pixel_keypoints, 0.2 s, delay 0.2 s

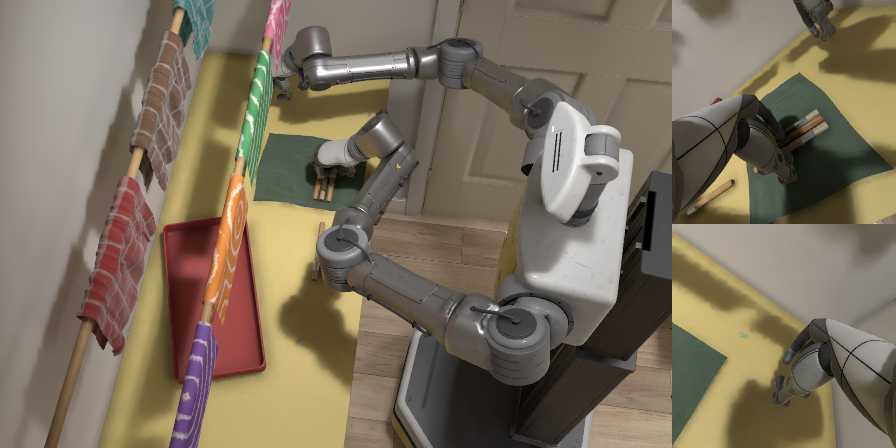R -160 -321 2032, 0 47 88, -98 -19 10, 11, tips 17 31 122, 18 70 124, 7 47 80, -11 44 71. L -6 -127 1950, 0 47 88, 99 13 -7, 14, tips 16 -30 122, 18 -72 124, 7 -47 80, -11 -43 71. Base. Camera 2441, 0 -47 -88

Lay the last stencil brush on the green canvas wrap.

R433264500441311500432308500t500500500i500500500m500500500r500500500 L495377489505420490488417490t500500500i500500500m500500500r500500499
